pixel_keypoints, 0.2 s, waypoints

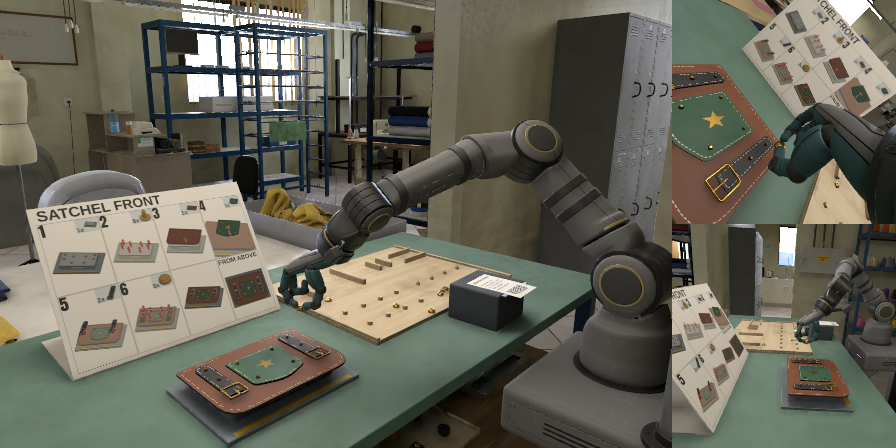R -61 145 874, -7 98 18, -86 -15 50, 4, tips 14 26 90, 15 49 92, 6 37 54. Base. Camera 450, -1 -97 -24

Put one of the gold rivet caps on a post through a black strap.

R455546510458645523449640521t501504498i500497498m500500501 B500500500
